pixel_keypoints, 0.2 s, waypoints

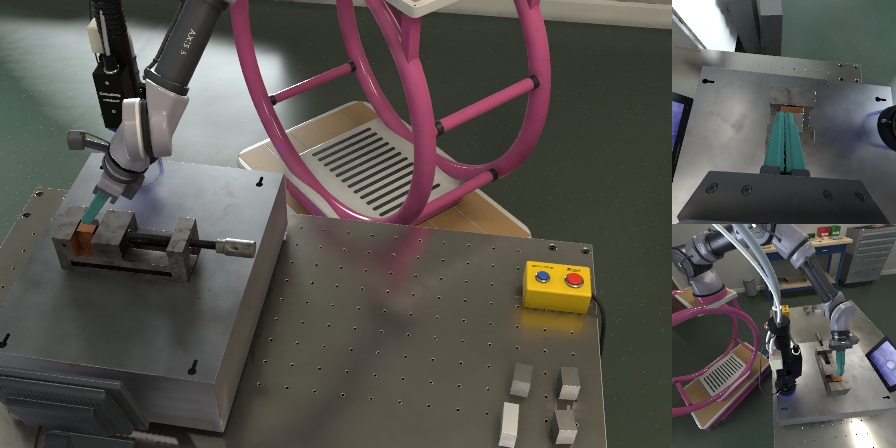R -416 -15 1462, -54 53 65, 16 -69 71, 0. Camera 1269, -1 -72 -70

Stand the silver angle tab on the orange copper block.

R276433506247498506252486506
